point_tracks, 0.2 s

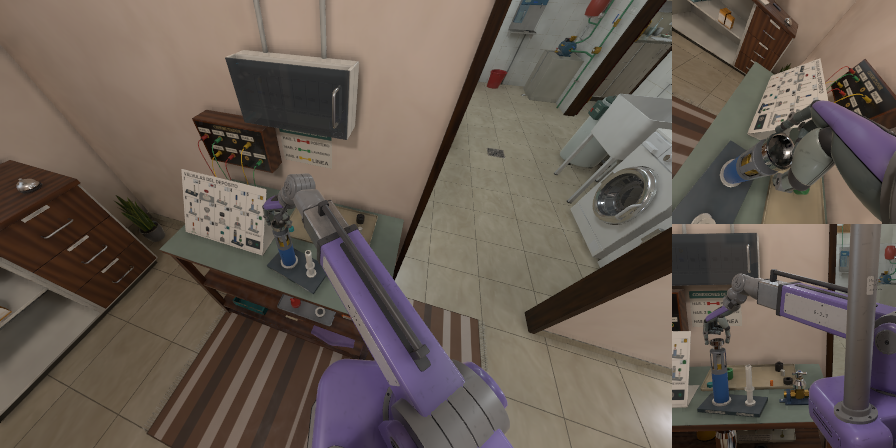R -201 -3 792, -1 66 76, -86 -39 33, 32, tips 1 11 122, 29 78 123, 6 38 90, -9 33 82, -18 33 73. Base. Head 4 49. Camera 863, 0 -66 -76
0: (269.8, 196.4, 0.701)
1: (282.9, 225.1, 0.783)
2: (271.3, 219.3, 0.800)
3: (0.001, 0.011, 0.122)
4: (0.029, 0.078, 0.123)
5: (0.006, 0.038, 0.090)
6: (-0.009, 0.033, 0.082)
7: (-0.018, 0.033, 0.073)
base: (0.000, 0.000, 0.000)
head: (0.068, 0.856)

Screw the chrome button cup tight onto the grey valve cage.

0: (269.8, 196.5, 0.701)
1: (281.6, 224.5, 0.785)
2: (272.6, 219.9, 0.799)
3: (-0.008, 0.020, 0.122)
4: (0.037, 0.070, 0.123)
5: (0.006, 0.039, 0.090)
7: (-0.018, 0.034, 0.073)
